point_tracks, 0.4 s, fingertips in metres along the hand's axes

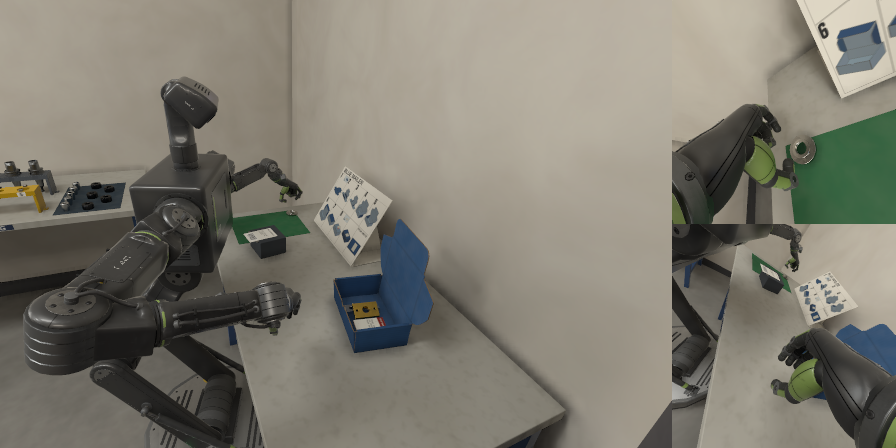R -144 237 849, -6 80 60, 4 -60 80, 31, tips 15 24 124, 21 70 125, 4 70 125, -12 70 122, -28 72 109. L -223 -109 1738, -6 88 47, -80 24 -55, 29, tips 16 -16 107, 16 -78 108, 6 -44 75, -10 -40 66, -21 -39 59. Base. Camera 1569, 5 -89 -45
0: (273.0, 286.9, 0.777)
1: (273.4, 330.3, 0.829)
2: (277.2, 312.9, 0.870)
3 thumb: (0.015, 0.024, 0.124)
4 index: (0.021, 0.070, 0.125)
5 middle: (0.004, 0.070, 0.125)
6 ring: (-0.012, 0.070, 0.122)
7 little: (-0.028, 0.072, 0.109)
10: (289.7, 177.8, 1.682)
11: (285.4, 201.9, 1.724)
12: (294.1, 199.8, 1.752)
13 thumb: (0.016, -0.016, 0.107)
14 index: (0.016, -0.078, 0.108)
15 middle: (0.006, -0.044, 0.075)
16 ring: (-0.010, -0.040, 0.066)
17 little: (-0.021, -0.039, 0.059)
base: (0.000, 0.000, 0.000)

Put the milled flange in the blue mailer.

0: (273.1, 287.0, 0.777)
1: (273.5, 330.3, 0.829)
2: (277.2, 312.9, 0.870)
5 middle: (0.004, 0.071, 0.125)
10: (290.3, 188.9, 1.707)
11: (286.1, 212.3, 1.749)
12: (294.6, 210.1, 1.777)
14 index: (0.015, -0.078, 0.108)
15 middle: (0.006, -0.044, 0.074)
17 little: (-0.021, -0.038, 0.059)
